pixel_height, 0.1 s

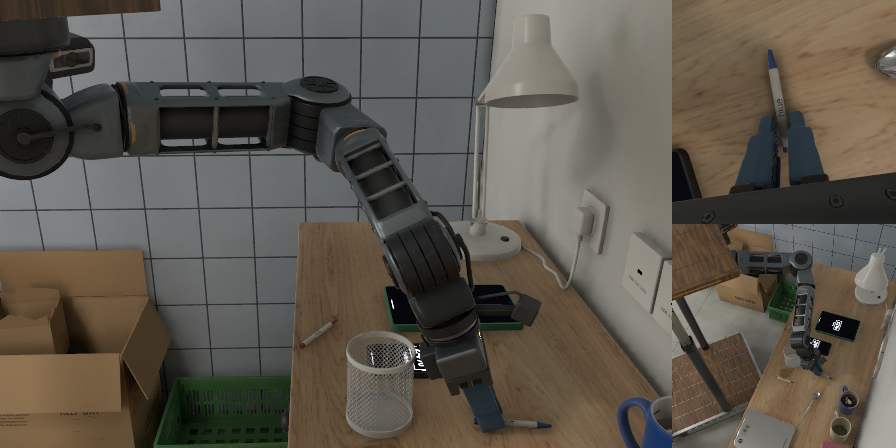R 186 504 628, 41 91 -4, -10 0 -99, 14. Camera 521, 0 38 93, 100 0 0

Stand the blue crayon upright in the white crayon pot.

R488413016500500500487
